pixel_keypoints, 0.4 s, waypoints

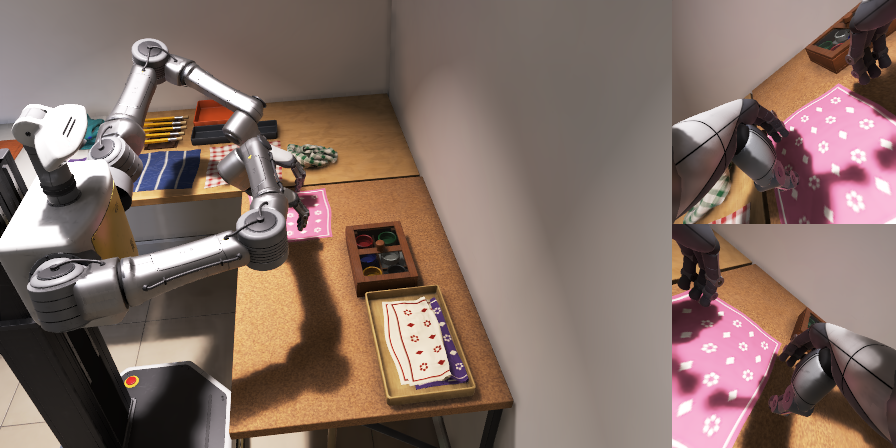R -140 -3 1533, 4 78 62, 99 -10 5, 57, tips 13 14 134, 25 88 135, 7 87 136, -11 88 131. L -156 -112 1669, 5 78 63, -99 10 -5, 57, tips 13 -14 134, 25 -88 135, 7 -88 136, -12 -88 131. Base. Camera 1805, -4 -78 -63

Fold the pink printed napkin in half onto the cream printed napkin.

R443451537433503535462498536t500500500i500500500m500500500r500500500 L442401534433451533460447533t500500500i500500500m500500500r500500500 B500500500
